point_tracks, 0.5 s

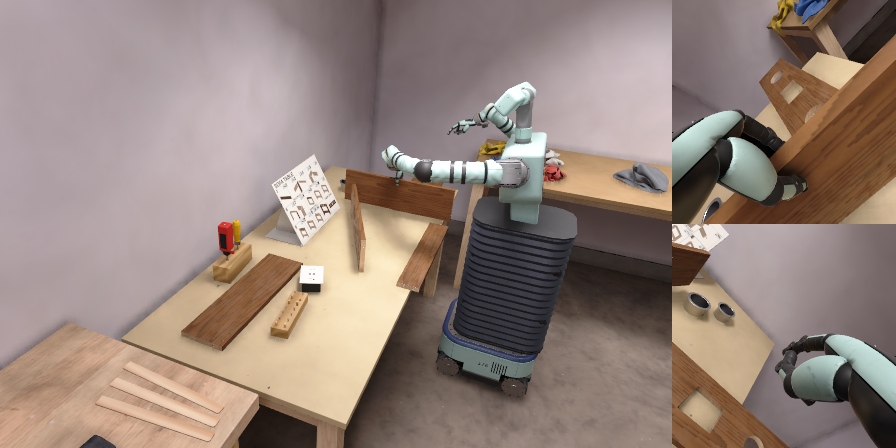R 635 -451 2442, -27 79 54, -88 -44 20, 0, tips 27 65 79, 24 92 102, 5 34 54. L 301 -198 2273, 1 86 51, -40 47 -79, 14, tips 13 -25 105, 17 -51 105, 4 -51 105. Base. Camera 1787, 4 -88 -47
0: (467.4, 114.7, 2.377)
1: (459.3, 136.7, 2.440)
2: (455.7, 135.2, 2.444)
3: (0.027, 0.065, 0.079)
4: (0.024, 0.092, 0.102)
5: (0.005, 0.034, 0.054)
10: (398.9, 158.8, 2.212)
11: (396.4, 183.4, 2.260)
12: (398.5, 180.6, 2.286)
13: (0.013, -0.025, 0.105)
14: (0.017, -0.051, 0.105)
15: (0.004, -0.051, 0.105)
base: (0.000, 0.000, 0.000)

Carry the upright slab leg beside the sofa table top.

0: (467.5, 114.6, 2.377)
1: (459.4, 136.7, 2.440)
2: (455.9, 135.1, 2.444)
4: (0.024, 0.093, 0.102)
10: (398.8, 161.1, 2.217)
11: (396.7, 185.0, 2.270)
12: (397.9, 183.3, 2.286)
13: (0.014, -0.046, 0.097)
14: (0.017, -0.038, 0.100)
15: (0.003, -0.044, 0.102)
